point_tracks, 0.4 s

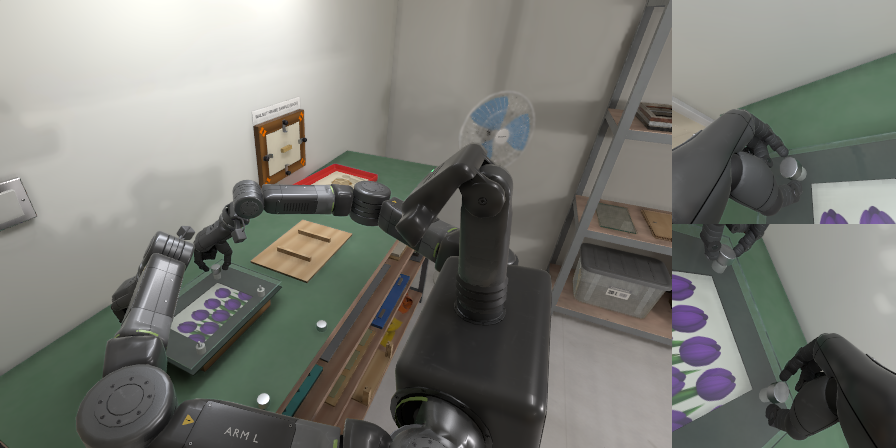R -313 111 947, -3 78 62, -99 7 -14, 18, tips 15 24 124, 15 70 125, 7 43 73, -10 41 63, -21 38 57. L -407 199 793, -1 82 58, 99 7 -8, 18, tips 15 -24 124, 15 -71 126, 6 -43 73, -10 -40 66, -21 -40 59. Base. Camera 652, 1 -87 -50
0: (205.9, 230.1, 0.873)
1: (222.0, 265.1, 0.950)
2: (206.9, 266.3, 0.945)
3: (0.015, 0.024, 0.124)
4: (0.015, 0.070, 0.125)
5: (0.007, 0.043, 0.073)
6: (-0.010, 0.041, 0.063)
7: (-0.021, 0.038, 0.057)
10: (130.6, 273.8, 0.723)
11: (156.3, 315.2, 0.791)
12: (139.7, 313.7, 0.794)
13: (0.015, -0.024, 0.124)
14: (0.015, -0.071, 0.126)
15: (0.006, -0.043, 0.073)
16: (-0.010, -0.040, 0.066)
17: (-0.021, -0.040, 0.059)
base: (0.000, 0.000, 0.000)

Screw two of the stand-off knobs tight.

0: (214.6, 230.7, 0.875)
1: (220.0, 262.6, 0.960)
2: (209.3, 268.8, 0.936)
3: (0.015, 0.028, 0.124)
4: (0.015, 0.066, 0.125)
5: (0.007, 0.043, 0.074)
6: (-0.010, 0.041, 0.065)
7: (-0.021, 0.038, 0.059)
10: (138.3, 277.6, 0.718)
11: (157.1, 311.0, 0.803)
12: (140.8, 317.6, 0.785)
13: (0.015, -0.028, 0.125)
14: (0.015, -0.065, 0.126)
15: (0.006, -0.044, 0.074)
17: (-0.021, -0.039, 0.059)
